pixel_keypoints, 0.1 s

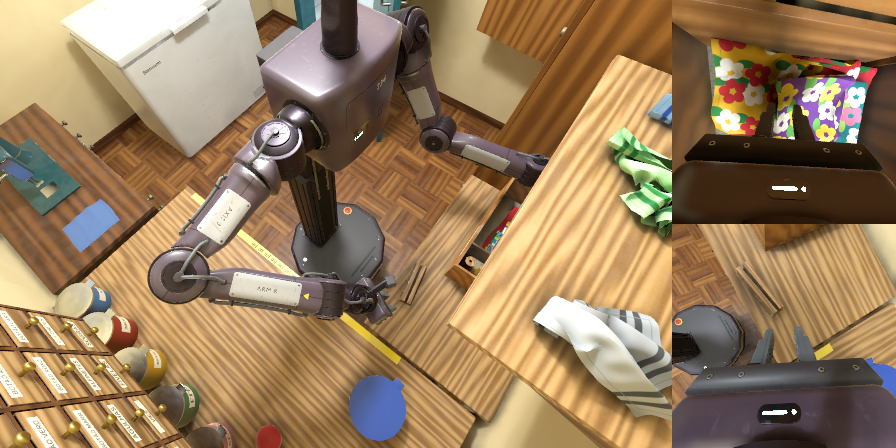R 147 221 881, 58 25 78, 42 73 -55, 29. L 653 24 1029, 15 66 74, -65 63 -43, 24. Base. Camera 1879, -4 -41 -91

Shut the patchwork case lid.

R530612500 L710469493696512497701499495 B500500500
